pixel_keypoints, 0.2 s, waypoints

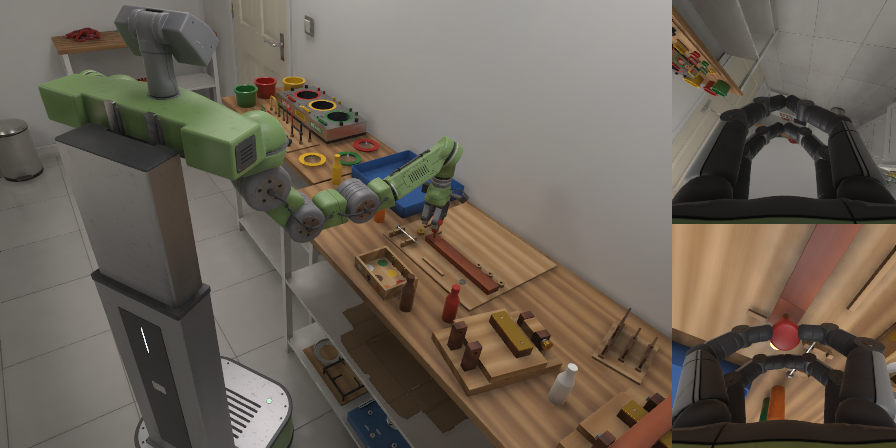R 309 -3 1513, -2 79 61, -49 52 -70, 21, tips 19 -17 129, 18 20 129, -18 5 129, -18 -5 129. L -711 -361 1621, -6 15 99, -86 49 -12, 0, tips 18 8 146, 18 -5 146, -18 -7 145, -18 7 146. Base. Camera 961, 4 -80 -59

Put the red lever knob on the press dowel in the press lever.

R601451501597495498593501504t499523484i501464476m500469470r500531470 L279320500290343500296339500t500500501i500498501m500498501r500502501 B500500500
